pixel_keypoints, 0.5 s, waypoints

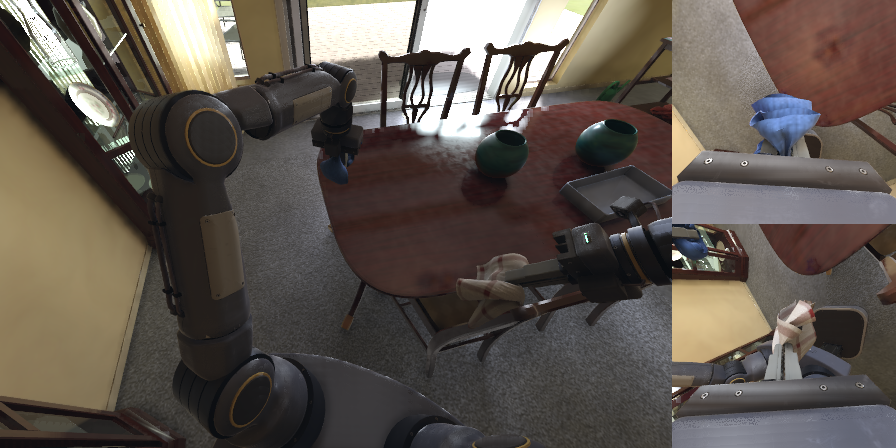R 283 86 427, -58 34 74, 75 58 32, 3. L 9 -154 712, 6 49 87, 95 25 -21, 13. Base. Camera 1577, 0 -63 -78

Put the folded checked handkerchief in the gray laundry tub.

R783553500675573498683587502 L500356500507412501498409499 B490463528
